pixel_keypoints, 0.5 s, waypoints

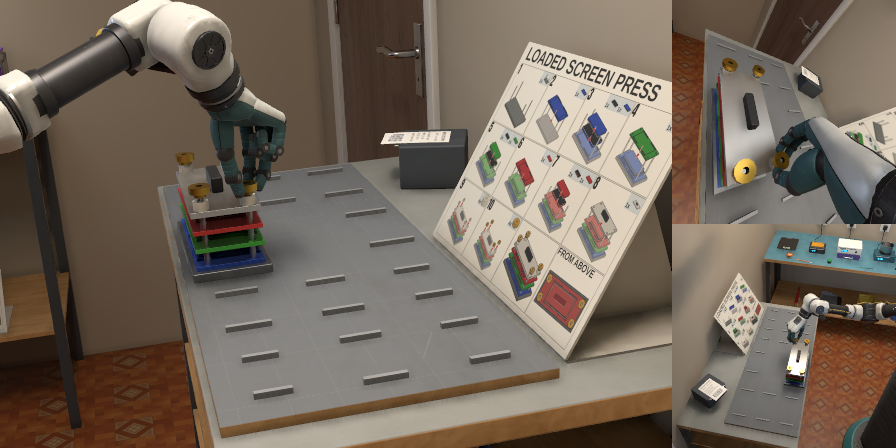R -116 -52 1232, 6 95 31, 45 -30 84, 20, tips 14 31 124, 24 66 125, 7 65 125, -10 41 57, -21 41 52. Base. Camera 1327, -7 -95 -32

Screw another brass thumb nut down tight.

R399299500399439513418436488t503506498i499495498m500494498r499501499l500501499 B500500500
